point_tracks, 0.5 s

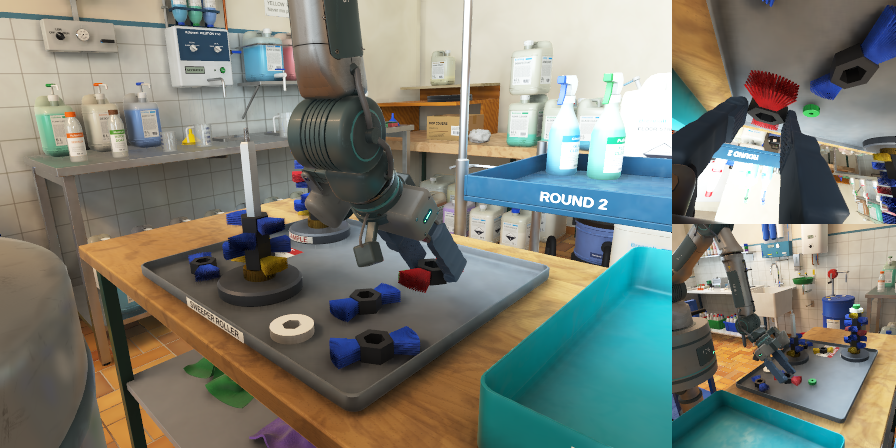R 116 48 624, 46 55 69, -72 -21 66, 45. Camera 303, -4 -96 -28
0: (385.2, 207.3, 0.541)
1: (439.1, 263.8, 0.602)
2: (399.5, 251.4, 0.645)

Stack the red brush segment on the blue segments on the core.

0: (339.0, 116.1, 0.519)
1: (378.2, 198.4, 0.583)
2: (350.9, 183.0, 0.620)
